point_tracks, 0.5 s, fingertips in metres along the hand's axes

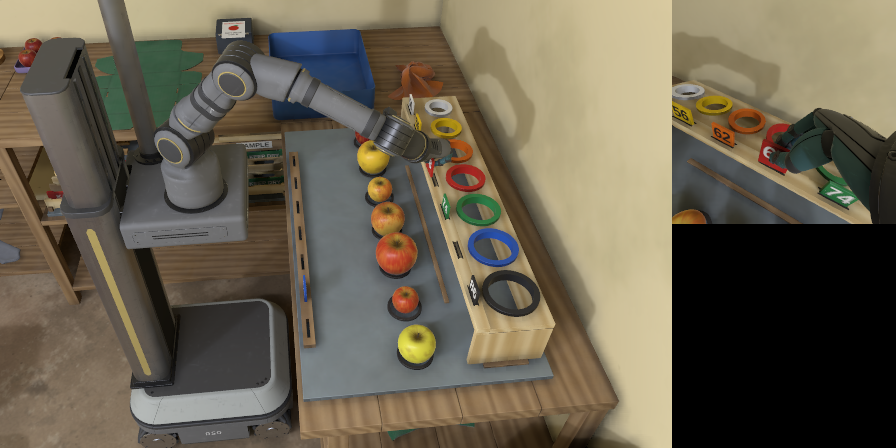R 211 -143 1337, -1 26 97, 99 -11 4, 1, tips 13 32 104, 19 44 106, 3 45 105. Base. Camera 1028, 0 -71 -70
0: (440.0, 136.9, 1.221)
1: (425.9, 159.1, 1.337)
2: (435.1, 158.0, 1.338)
3 thumb: (0.013, 0.032, 0.104)
4 index: (0.019, 0.044, 0.106)
5 middle: (0.003, 0.045, 0.105)
base: (0.000, 0.000, 0.000)

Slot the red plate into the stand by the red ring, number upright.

0: (447.7, 140.6, 1.233)
1: (433.5, 162.2, 1.348)
2: (442.4, 161.2, 1.349)
3 thumb: (0.014, 0.043, 0.101)
4 index: (0.017, 0.036, 0.102)
5 middle: (0.003, 0.042, 0.103)
